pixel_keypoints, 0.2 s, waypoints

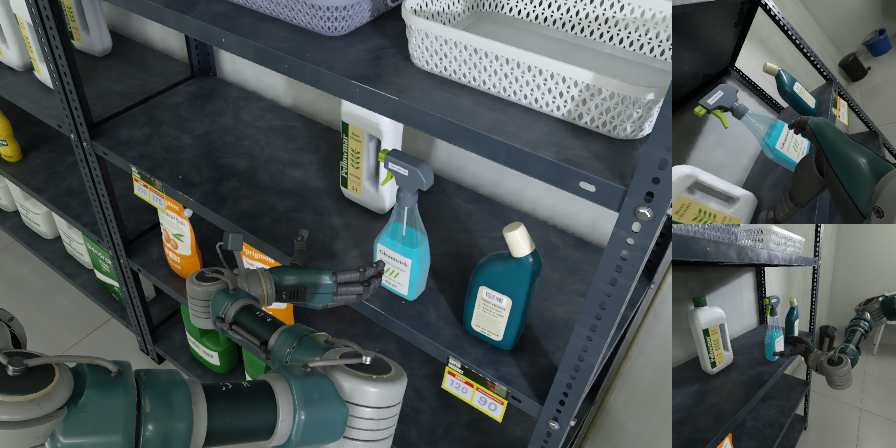R 9 40 1016, 51 -49 71, 85 38 -36, 96, tips 15 -23 116, 21 117 117, 4 118 119, -12 119 114, -29 115 94. Camera 806, 0 -75 -66

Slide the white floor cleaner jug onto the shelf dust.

R446564525458485522517524523t500491494i500509494m500509493r500509494l499507493
